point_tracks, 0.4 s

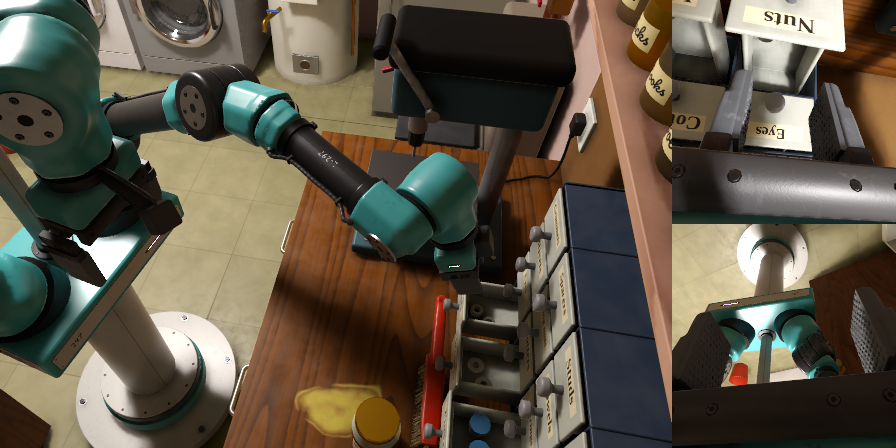R -233 11 555, 0 62 78, -38 73 -57, 94. L 208 75 813, 39 62 67, 19 -77 61, 45. Camera 907, -1 -62 -78
0: (71.1, 150.6, 0.461)
1: (147.8, 195.6, 0.587)
2: (81.0, 274.8, 0.522)
10: (449.5, 223.4, 0.732)
11: (469.2, 254.4, 0.833)
12: (467.7, 289.2, 0.793)

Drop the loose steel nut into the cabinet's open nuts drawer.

0: (71.0, 150.7, 0.461)
1: (147.8, 195.7, 0.587)
2: (81.0, 274.9, 0.522)
10: (442.3, 208.1, 0.708)
11: (459.9, 229.9, 0.826)
12: (456.3, 291.2, 0.758)
